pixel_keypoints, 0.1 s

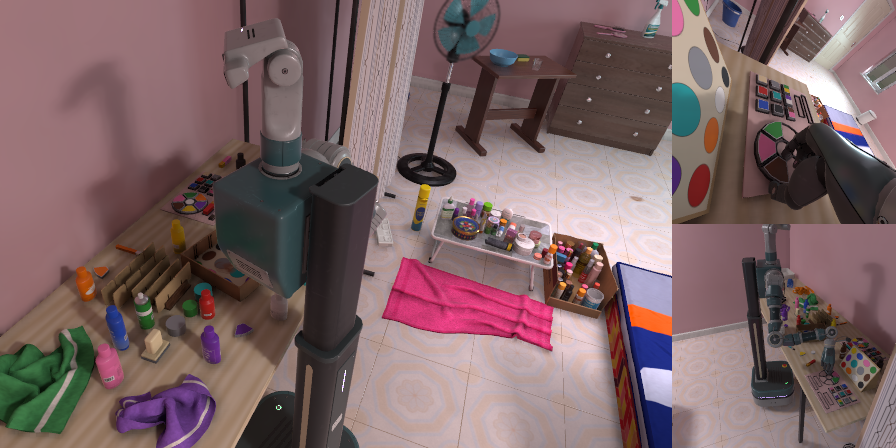R -109 -86 1664, -9 79 61, 76 -34 55, 23, tips 15 20 125, 15 74 126, 6 43 72, -10 42 63, -21 39 57. Base. Camera 988, 9 -79 -61

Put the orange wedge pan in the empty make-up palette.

R470417500464464501472459498t500500500i500499500m500500501r500500501l500500501 B500500500
